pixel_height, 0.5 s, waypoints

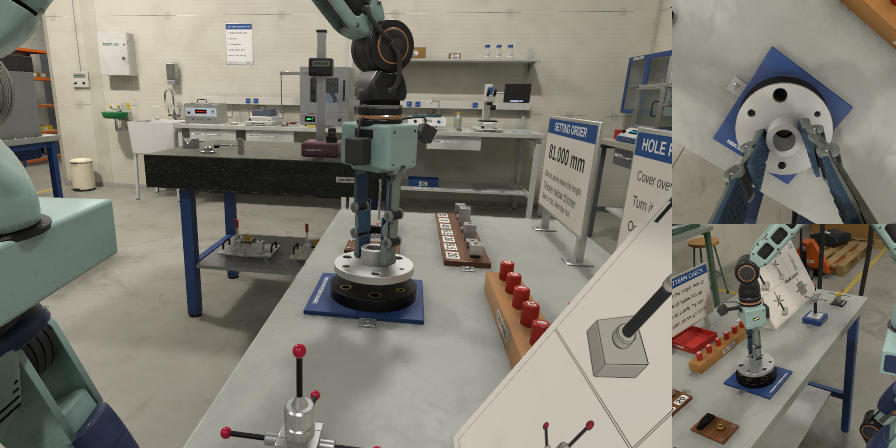R 62 217 666, 1 100 0, 66 0 -75, 39. Base. Camera 301, 0 26 96, 100 -2 0

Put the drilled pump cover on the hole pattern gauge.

R374253072500499500461 B499499500
